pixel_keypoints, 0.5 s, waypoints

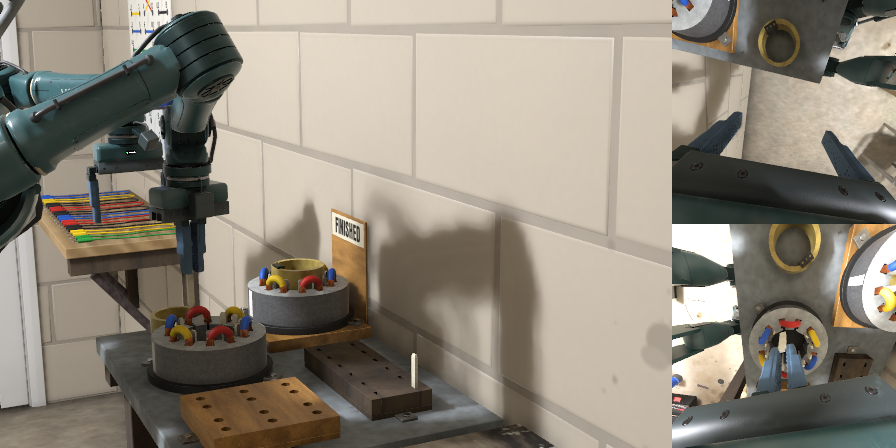R -216 61 1511, 2 98 19, 78 -14 62, 9. L -352 -21 1736, 3 98 21, -92 11 -38, 110. Base. Camera 1367, -2 -98 -20

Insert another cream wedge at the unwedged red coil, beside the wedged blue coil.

R355466504352584506363581503 L292378500 B500500500
